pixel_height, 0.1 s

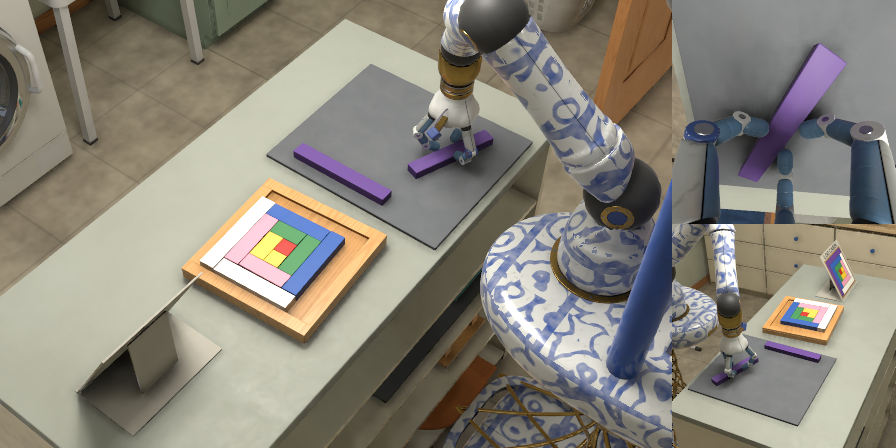R 204 1293 1321, 0 100 0, -52 -1 86, 36, tips 0 -27 133, 22 14 133, -21 14 133. Base. Camera 1315, -1 75 66, 100 1 0

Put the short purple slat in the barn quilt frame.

R448149022500500500498t500501499i501498499m499498498
